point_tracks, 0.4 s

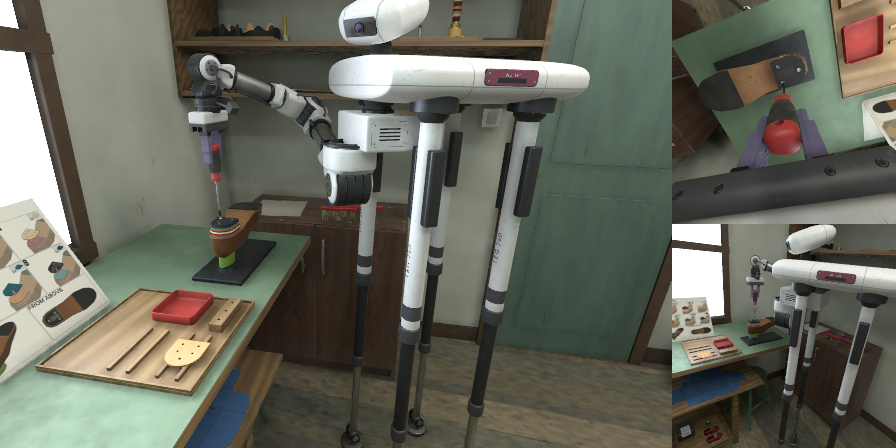R -332 -179 1009, -2 93 36, -26 34 -91, 31. Base. Camera 521, 2 -94 -35
0: (207.5, 110.3, 0.966)
1: (217.0, 155.0, 1.032)
2: (206.4, 158.4, 0.985)
base: (0.000, 0.000, 0.000)

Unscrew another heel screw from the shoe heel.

0: (208.1, 110.4, 0.968)
1: (221.1, 156.2, 1.017)
2: (205.0, 156.9, 1.006)
